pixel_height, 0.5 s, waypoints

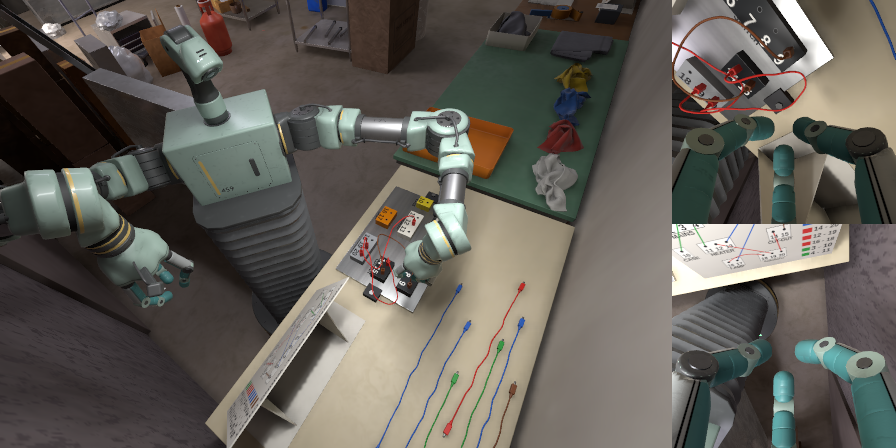R -354 480 238, 0 100 0, -96 0 -26, 23, tips 0 -20 147, 17 10 146, -17 9 146. L 121 734 368, -19 97 18, 69 26 -67, 18, tips 0 17 147, 15 -9 146, -14 -8 147. Base. Camera 947, -8 80 59, 99 10 0

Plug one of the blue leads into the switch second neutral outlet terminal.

R171284467500500500501t500500500i500500500m500500500 L432273183479442462501t500501501i500500501m500500500 B500500500
